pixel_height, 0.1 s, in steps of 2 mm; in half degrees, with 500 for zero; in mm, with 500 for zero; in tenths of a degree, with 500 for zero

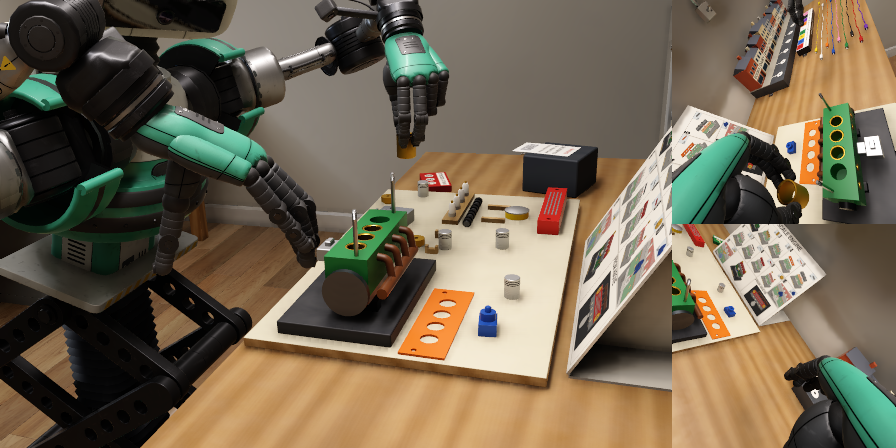R -100 229 583, 1 100 0, 99 -1 16, 96, tips 15 -12 123, 21 106 124, 4 106 125, -13 107 122, -28 104 102. L 85 234 1012, 0 100 0, -20 0 98, 19, tips 16 -30 124, 24 -64 125, 7 -64 126, -10 -43 56, -22 -41 51. Base. Camera 1256, -2 34 94, 100 6 0

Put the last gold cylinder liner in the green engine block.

R233252514500500500500t500500500 L387140511500503500485t501486496i499507498m500506498r500501500l501500501 B500500500
